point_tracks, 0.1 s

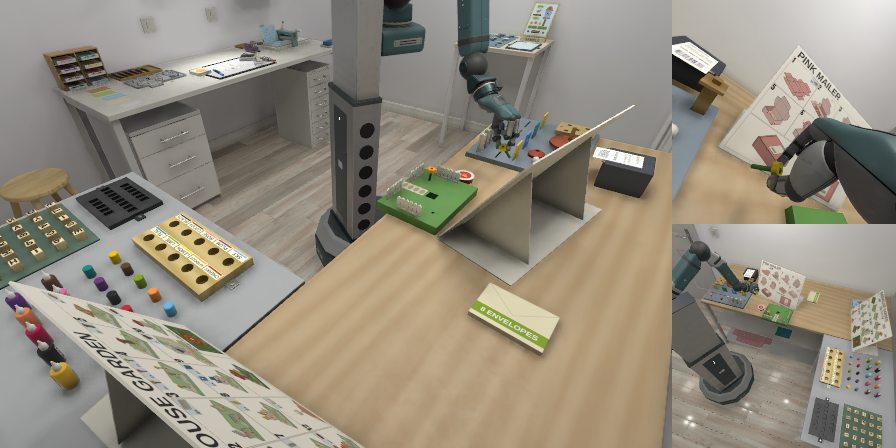R 465 -219 985, 11 90 41, 37 35 -86, 9, tips 15 31 124, 16 63 125, 6 45 63. Base. Camera 1357, -2 -79 -62
0: (506.1, 98.9, 0.936)
1: (498.5, 143.4, 0.997)
2: (506.5, 145.0, 0.973)
3: (0.015, 0.031, 0.124)
4: (0.016, 0.063, 0.125)
5: (0.006, 0.045, 0.063)
base: (0.000, 0.000, 0.000)

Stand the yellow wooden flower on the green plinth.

0: (509.9, 97.2, 0.937)
1: (500.2, 142.7, 0.989)
2: (506.6, 143.6, 0.973)
3: (0.016, 0.038, 0.122)
4: (0.016, 0.057, 0.123)
base: (0.000, 0.000, 0.001)
